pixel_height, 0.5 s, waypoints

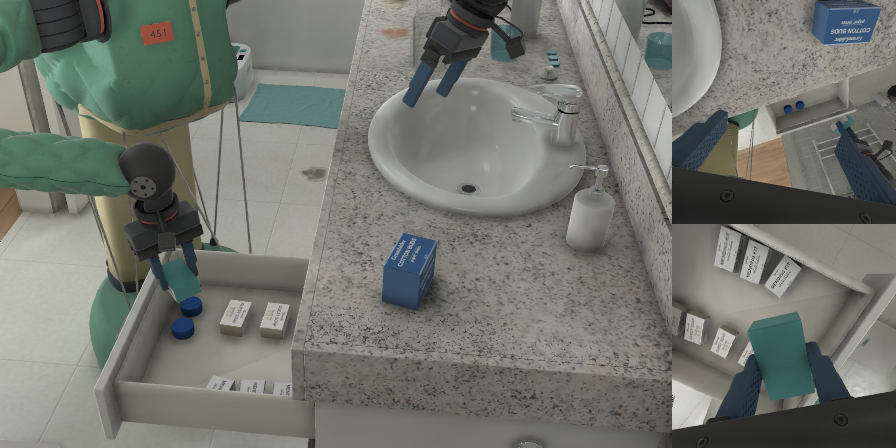R -257 842 1016, 11 99 3, -84 11 -53, 43. L 153 571 1151, -39 92 -2, -55 -25 -80, 107. Camera 1093, 1 59 81, 100 -1 0

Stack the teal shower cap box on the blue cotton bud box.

R190237330513497459490 L418089542501486524500
